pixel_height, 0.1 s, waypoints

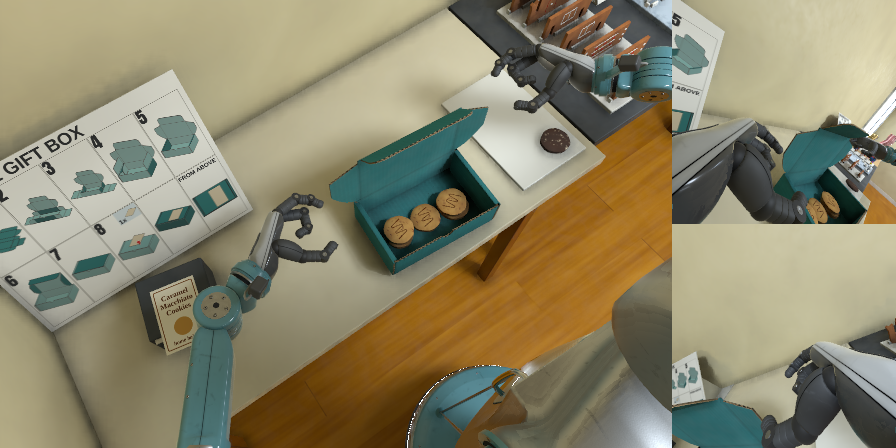R 243 728 572, -87 35 -34, -35 3 94, 41, tips 15 9 117, 15 85 118, 6 44 75. L -65 764 345, 91 28 29, 30 1 -96, 41, tips 15 -8 117, 15 -85 118, 7 -44 74. Base. Camera 900, -6 91 41, 100 6 0

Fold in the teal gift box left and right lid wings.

R501092164489497507501t500500500i500500499m500499500 L322222139496488487499t500500499i500499500m500500500 B500500500
